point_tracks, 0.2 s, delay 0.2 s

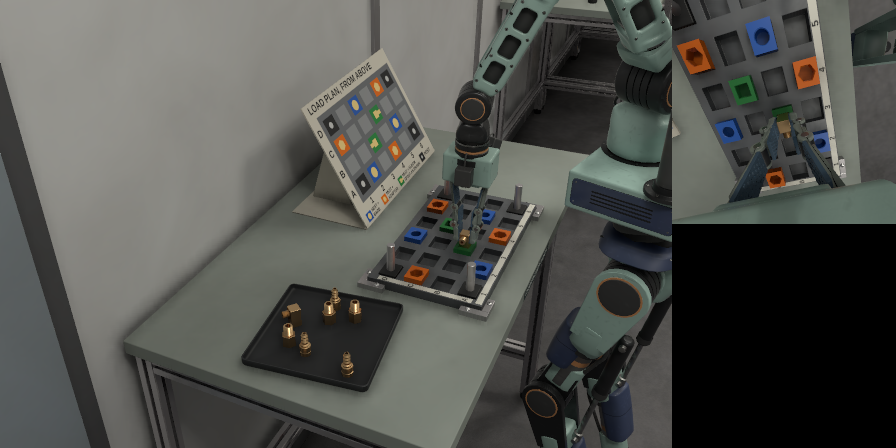R 264 14 1494, 4 84 54, 90 21 -39, 19. Base. Camera 871, -4 -85 -53
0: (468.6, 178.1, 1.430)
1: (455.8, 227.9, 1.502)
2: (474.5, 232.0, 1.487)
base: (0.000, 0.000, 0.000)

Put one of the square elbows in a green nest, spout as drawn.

0: (468.5, 181.6, 1.434)
1: (458.2, 231.7, 1.504)
2: (471.8, 234.7, 1.493)
